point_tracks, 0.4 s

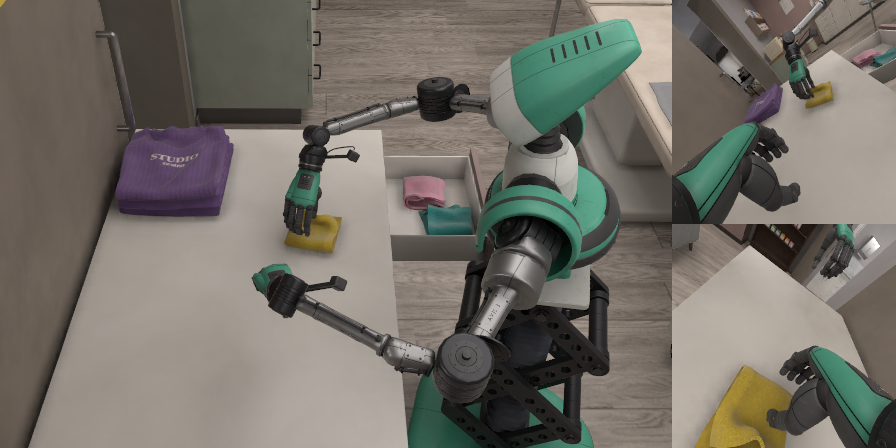R -67 -3 1899, -2 74 67, -29 64 -71, 52, tips 15 13 124, 21 80 126, 4 80 125, -13 81 122, -28 83 109. L -112 158 1564, -7 59 80, 27 79 -56, 46, tips 15 -16 124, 21 -77 125, 4 -77 125, -13 -78 122, -27 -80 109. Base. Camera 2139, 1 -74 -67
0: (307.9, 184.9, 1.818)
1: (312.8, 212.7, 1.925)
2: (303.8, 231.0, 1.874)
3: (0.015, 0.013, 0.124)
4: (0.021, 0.080, 0.126)
5: (0.004, 0.080, 0.125)
6: (-0.013, 0.081, 0.122)
7: (-0.028, 0.083, 0.109)
10: (281.8, 267.6, 1.468)
11: (284.8, 312.6, 1.546)
12: (277.6, 285.7, 1.583)
13: (0.015, -0.016, 0.124)
14: (0.021, -0.077, 0.125)
15: (0.004, -0.077, 0.125)
16: (-0.013, -0.078, 0.122)
17: (-0.027, -0.080, 0.109)
base: (0.000, 0.000, 0.000)

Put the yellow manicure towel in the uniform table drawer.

0: (309.4, 189.8, 1.838)
1: (313.9, 217.7, 1.943)
2: (305.1, 235.7, 1.891)
4: (0.021, 0.081, 0.126)
10: (281.7, 267.7, 1.468)
11: (284.8, 312.6, 1.546)
12: (277.6, 285.8, 1.583)
14: (0.021, -0.078, 0.125)
15: (0.004, -0.078, 0.125)
17: (-0.028, -0.080, 0.109)
